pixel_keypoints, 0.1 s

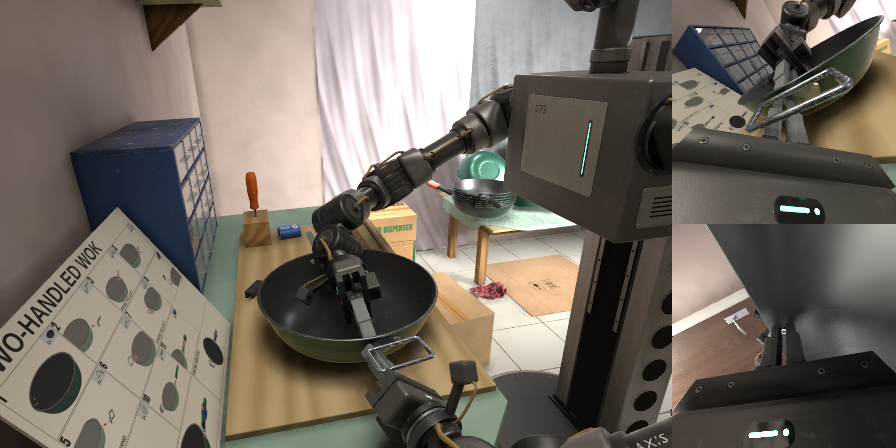R 50 171 627, 23 60 -77, 15 76 63, 7. L 55 193 603, -42 -39 82, 67 48 57, 7. Base. Camera 475, -5 -93 -36

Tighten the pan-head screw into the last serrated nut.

R512584499532661503532671495 L585791501545702508528688494 B500500500
